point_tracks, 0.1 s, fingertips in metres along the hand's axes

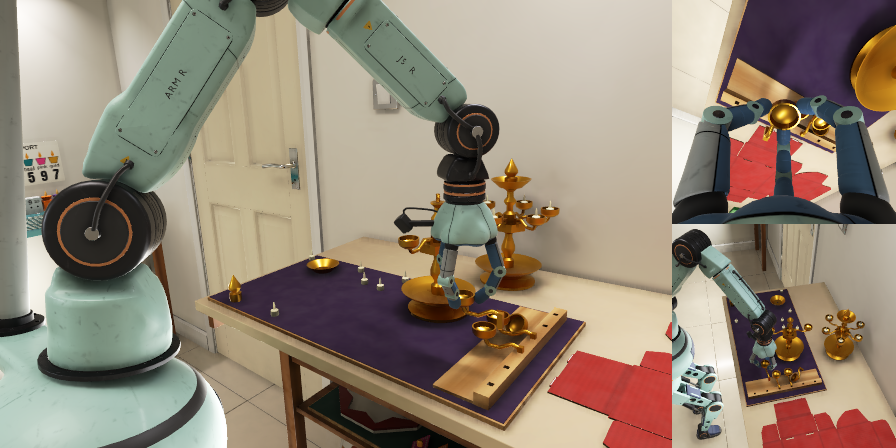R 197 109 709, 6 96 26, 66 -23 72, 33, tips 0 -24 146, 22 12 146, -21 11 145. Base. Camera 418, -6 -97 -25
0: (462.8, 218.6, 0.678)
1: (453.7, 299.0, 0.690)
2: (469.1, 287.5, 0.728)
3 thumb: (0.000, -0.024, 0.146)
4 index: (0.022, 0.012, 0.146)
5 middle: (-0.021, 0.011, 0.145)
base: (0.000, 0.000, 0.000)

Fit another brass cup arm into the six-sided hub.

0: (451.2, 187.1, 0.696)
1: (443.8, 264.0, 0.717)
2: (453.6, 256.4, 0.746)
3 thumb: (0.000, -0.014, 0.142)
4 index: (0.007, 0.004, 0.139)
5 middle: (-0.007, 0.004, 0.139)
